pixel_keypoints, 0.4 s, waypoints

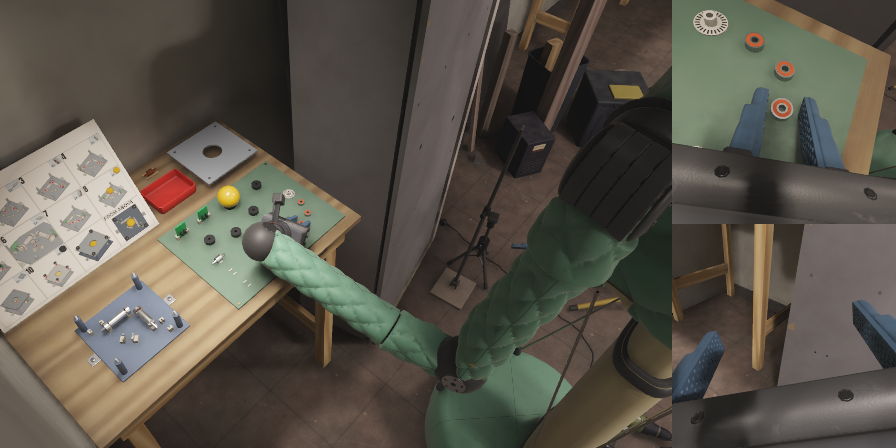R 513 122 1576, -98 -6 20, 12 -94 32, 110. L -92 -4 1412, 35 -21 91, 90 36 -26, 27. Base. Camera 1983, 3 -63 -78

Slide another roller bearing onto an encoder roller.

R721567500 L443513501467499504460494499 B500500500
